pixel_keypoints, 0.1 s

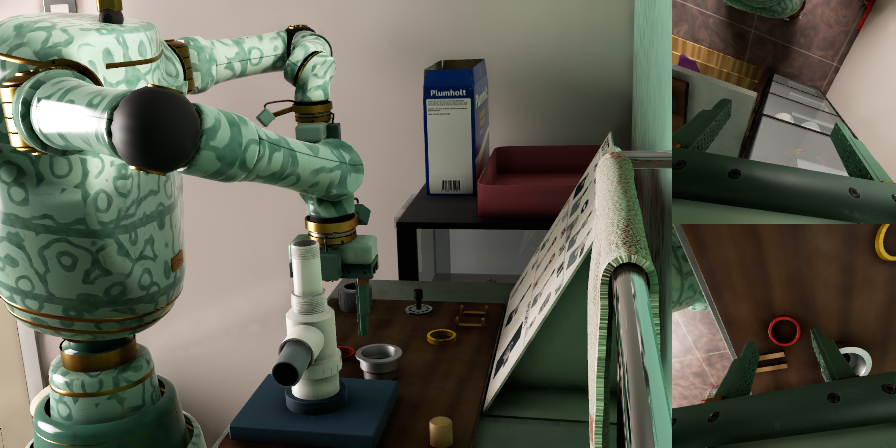R 3 136 1238, 6 96 26, 97 0 -23, 58. L -32 -64 1628, 6 96 26, 14 -27 95, 110. Base. Camera 514, -6 -96 -26

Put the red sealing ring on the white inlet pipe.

R497543504 L477345500487433500476458500 B500500500
